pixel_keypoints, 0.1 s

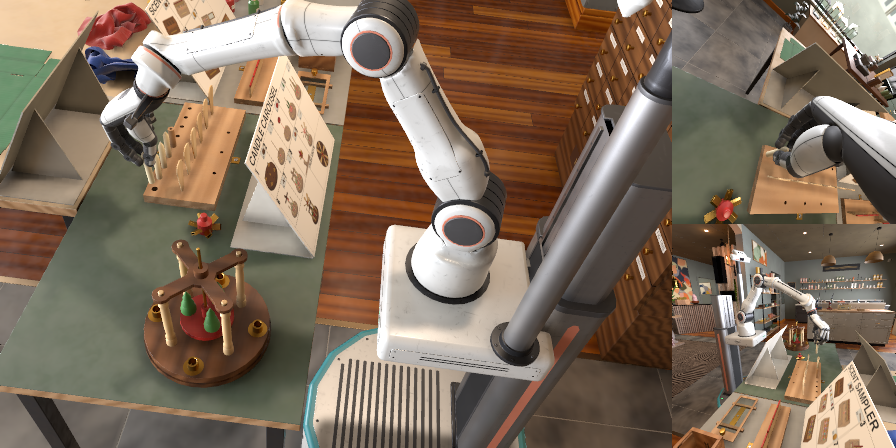R -411 -143 1291, 11 64 76, -92 -23 32, 2, tips 23 57 176, 30 80 175, 6 79 172, -14 57 94, -30 56 85. Base. Camera 1059, 9 -67 -74

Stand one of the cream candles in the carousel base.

R286351460312416465306415463t500510497i500496499m500495497r500500500l500500499 B500500500
